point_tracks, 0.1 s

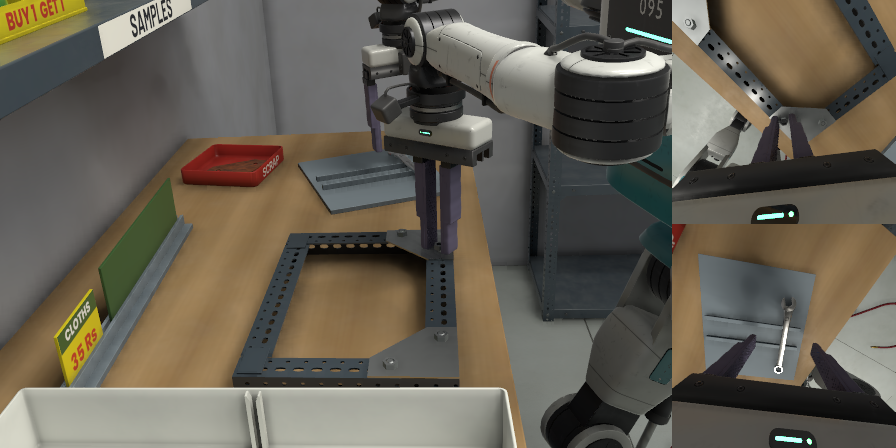R 126 -150 1315, 11 91 41, 96 -20 19, 102. L 134 21 973, 8 91 40, -76 -21 62, 19. Base. Camera 478, -7 -91 -41
0: (402.4, 69.3, 1.266)
1: (373.9, 143.4, 1.303)
2: (439.7, 131.0, 1.327)
10: (436.2, 151.0, 0.925)
11: (425.5, 235.8, 0.985)
12: (451.1, 242.5, 0.961)
base: (0.000, 0.000, 0.000)

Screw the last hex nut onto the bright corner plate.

0: (402.3, 69.4, 1.266)
1: (373.8, 143.5, 1.303)
2: (439.6, 131.1, 1.327)
10: (436.5, 151.2, 0.925)
11: (423.1, 239.0, 0.977)
12: (453.5, 239.6, 0.969)
